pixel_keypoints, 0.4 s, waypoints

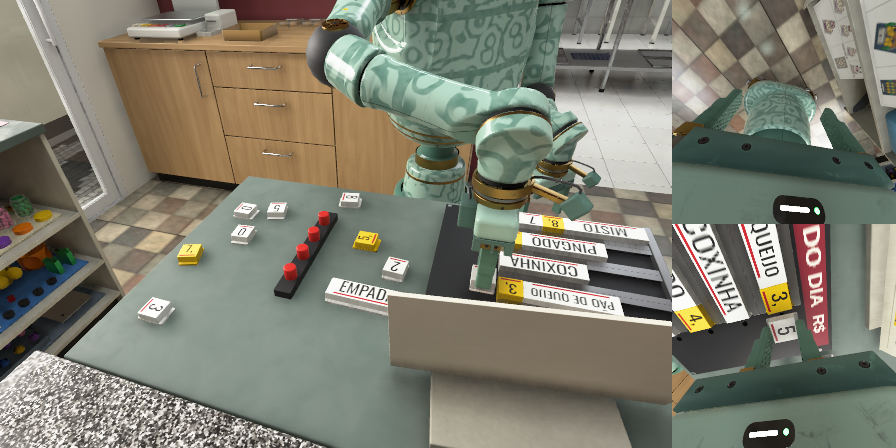R 210 65 575, 6 82 57, -34 56 -76, 33. L 485 -22 973, 6 81 59, -91 29 -31, 110. Base. Camera 1312, -6 -81 -58

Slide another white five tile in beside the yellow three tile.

R662474516649573493648585537 L713419500 B500500500
